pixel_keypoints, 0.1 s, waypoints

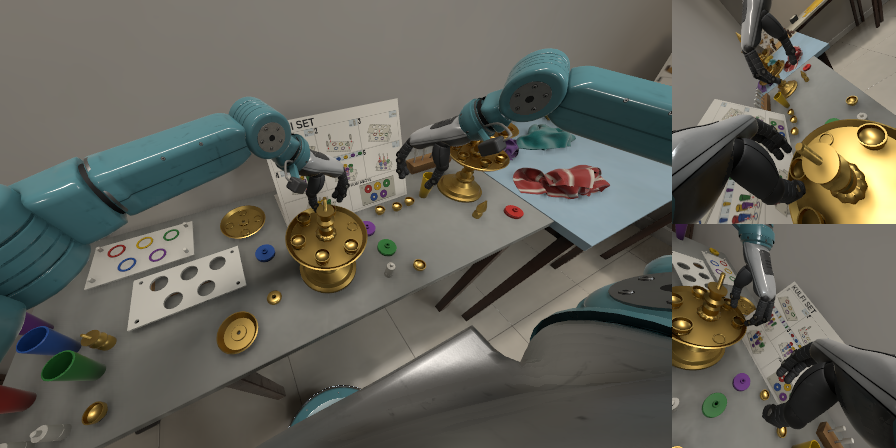R 174 -101 484, 0 65 76, -74 -51 44, 43, tips 15 18 124, 24 76 125, 6 76 125. L -19 -51 503, 0 65 76, -76 49 -42, 42, tips 15 -18 124, 24 -75 125, 6 -76 125. Base. Head -24 50. Camera 531, 0 -65 -76

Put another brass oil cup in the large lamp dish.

R571379697573447684545441643t500499500i500500500m500500500 L448376426445467430469443450t499500500i500500500m500500501 B500500500 E501500
